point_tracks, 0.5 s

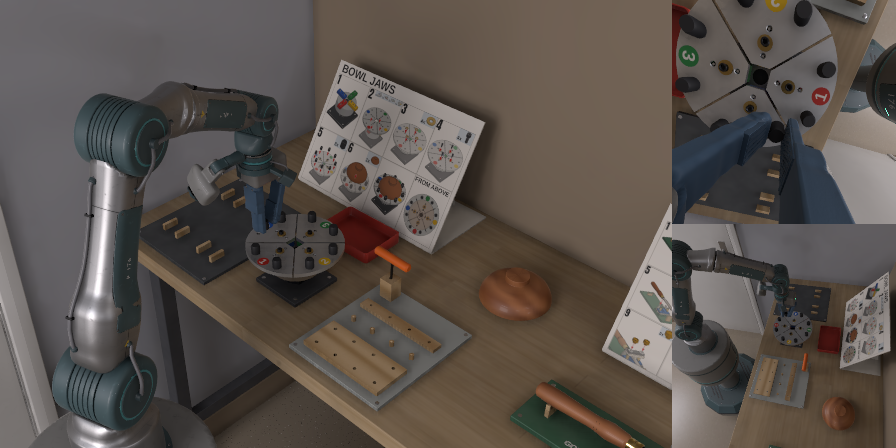R -148 0 1812, 2 81 58, -71 42 -56, 16. Base. Camera 1202, -1 -81 -59
0: (256.0, 171.9, 1.742)
1: (267.1, 219.5, 1.822)
2: (253.4, 227.1, 1.802)
base: (0.000, 0.000, 0.000)

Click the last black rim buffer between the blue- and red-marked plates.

0: (248.7, 171.9, 1.773)
1: (256.6, 219.9, 1.850)
2: (249.1, 224.1, 1.839)
